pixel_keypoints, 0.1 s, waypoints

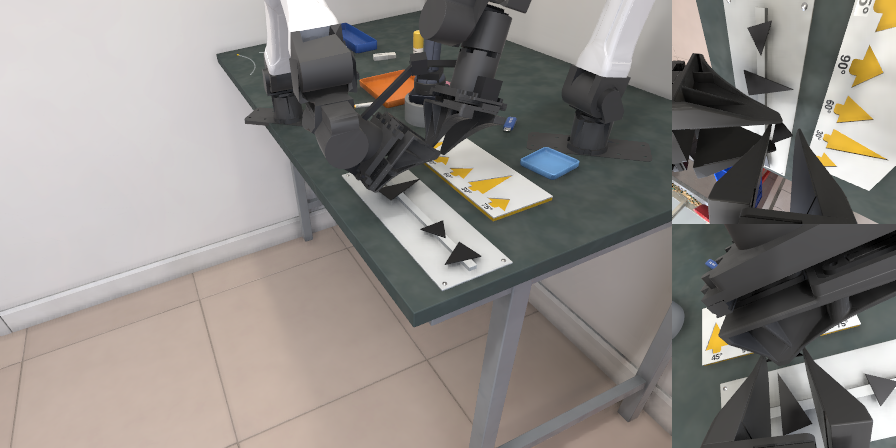R 142 -119 736, 75 36 55, 31 55 -78, 39. L 158 -123 744, -20 93 32, 92 7 38, 27. Camera 446, -9 -79 -61

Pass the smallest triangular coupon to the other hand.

R534329501581374498597395503 L622261497614381499587375497
